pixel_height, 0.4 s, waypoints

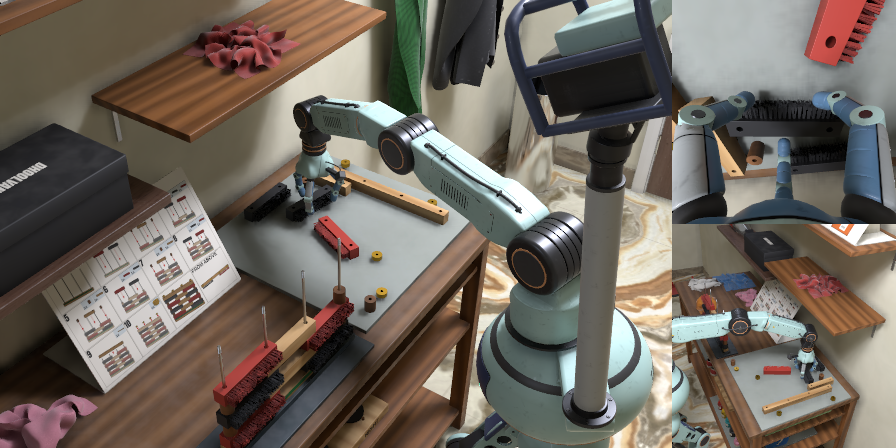R -61 1242 1702, 0 100 0, -96 0 -27, 74, tips 0 -45 147, 39 22 147, -39 23 147. Base. Camera 1289, 0 61 79, 100 1 0

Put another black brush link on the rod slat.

R315203032500500500501t500500500i500500500m500500500 B500500500
